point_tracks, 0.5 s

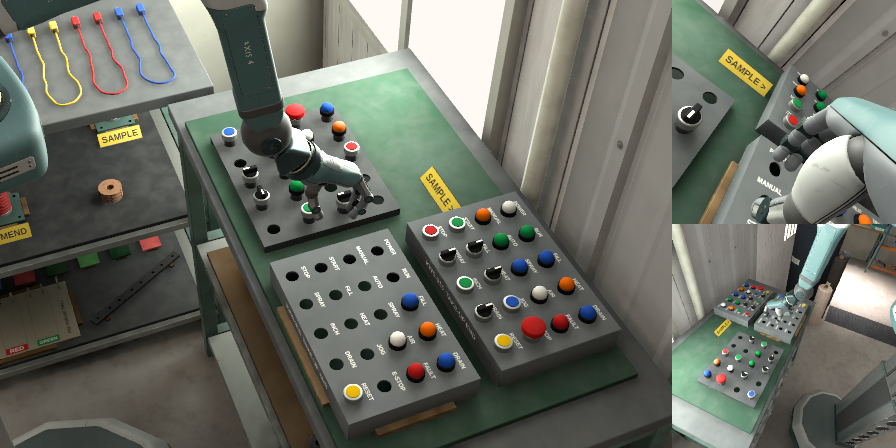R -1 -23 1591, -2 69 72, 97 -16 19, 40, tips 15 19 124, 21 73 125, 4 74 125. Camera 1276, 2 -69 -72
0: (336.2, 155.4, 1.505)
1: (317.0, 212.2, 1.585)
2: (351.9, 206.4, 1.597)
3: (0.015, 0.019, 0.124)
4: (0.021, 0.073, 0.125)
5: (0.004, 0.074, 0.125)

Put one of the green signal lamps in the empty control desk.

0: (302.1, 108.4, 1.587)
1: (286.6, 167.2, 1.663)
2: (317.2, 156.6, 1.684)
4: (0.021, 0.074, 0.125)
5: (0.004, 0.075, 0.125)
